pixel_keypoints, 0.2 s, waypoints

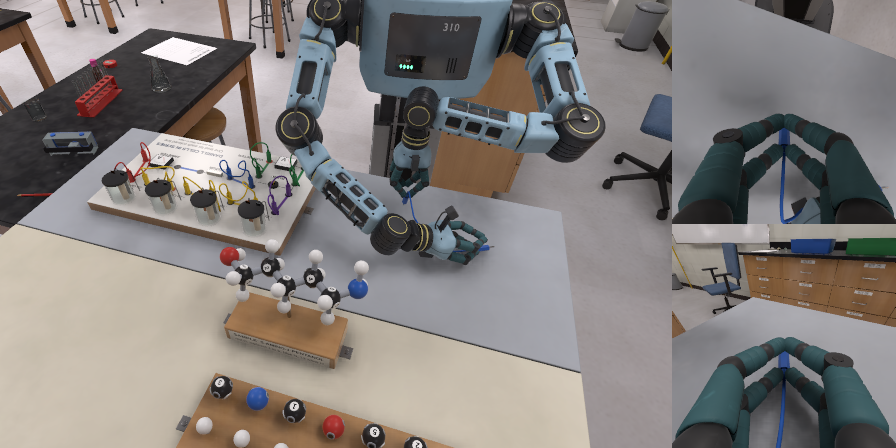R 317 44 948, 93 10 36, 20 69 -70, 0, tips 19 -4 131, 19 6 131, -19 8 132, -19 -8 132. L 173 -90 1027, -2 68 73, 100 1 1, 0, tips 19 5 130, 19 -5 130, -19 -8 131, -19 9 130. Base. Camera 1585, 2 -71 -70

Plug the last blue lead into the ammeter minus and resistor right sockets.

R584494454630497456634507455t500512494i500481490m500479489r500520489 L587384498583443498575443498t500491495i500516491m500519490r500482491 B500500500
